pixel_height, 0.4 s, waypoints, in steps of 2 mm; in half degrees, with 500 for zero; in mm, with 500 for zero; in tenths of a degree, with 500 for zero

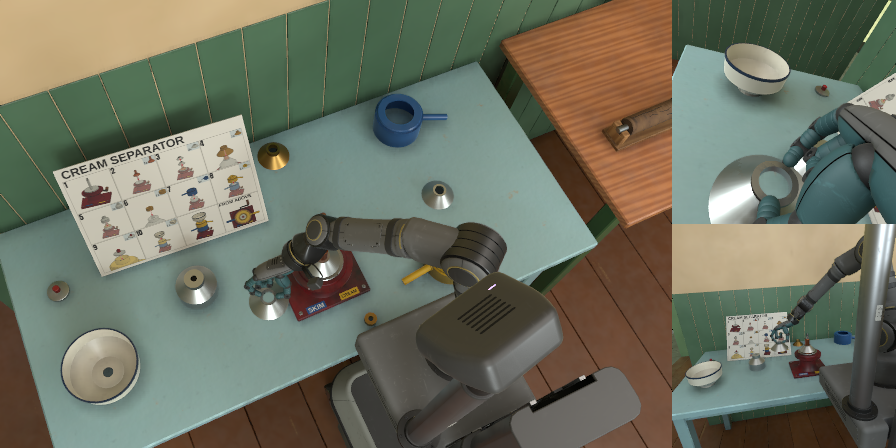R -71 1354 453, -4 92 -39, -100 0 10, 18, tips 14 17 91, 14 58 92, 5 37 53. Base. Camera 2266, 5 91 42, 100 -5 0

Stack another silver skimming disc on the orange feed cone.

R322236478500549500485t500504498i501494498m500500500 B500500500
